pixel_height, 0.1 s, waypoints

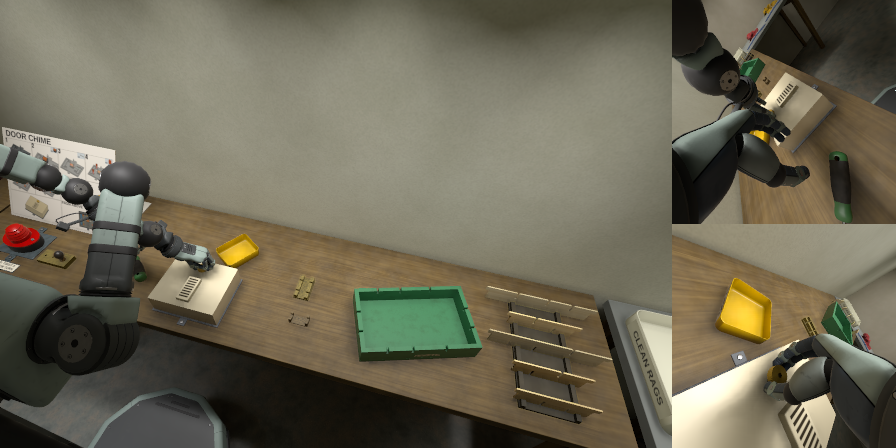R -373 894 650, -1 100 0, 99 1 14, 22, tips 12 21 105, 20 54 105, 5 57 106, -8 34 53. L -571 824 662, -2 100 -1, -96 -2 27, 47, tips 13 -9 104, 20 -69 105, 5 -69 105, -8 -34 55. Base. Camera 972, 3 72 69, 100 -5 0

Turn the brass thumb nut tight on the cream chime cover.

R201266077499566500498t500500500i499499500m500497499r500500500 L128246148500500499501t500501500i500500500m500500500r500500499 B500500500
